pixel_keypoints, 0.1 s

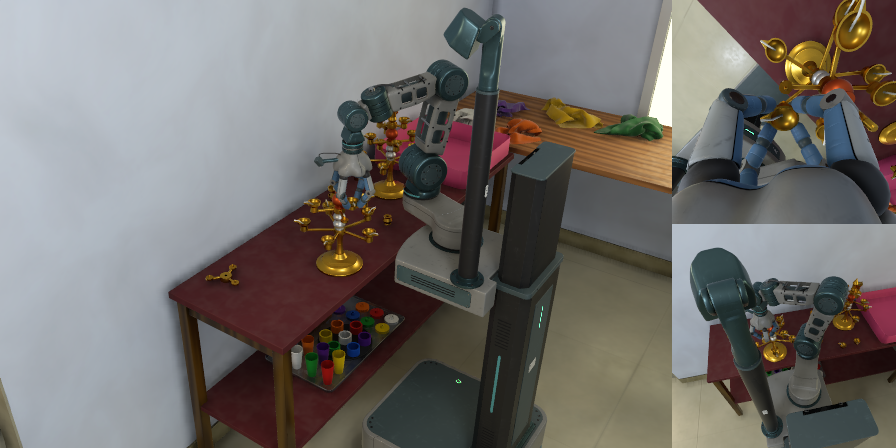R 47 -71 2074, 1 85 52, 55 -44 71, 36, tips 0 -27 157, 27 0 157, 0 27 157, -27 0 157. Base. Camera 1273, 0 -86 -51

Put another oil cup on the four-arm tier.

R508413503504472505512465500t500506498i488500495m500488495r512500495
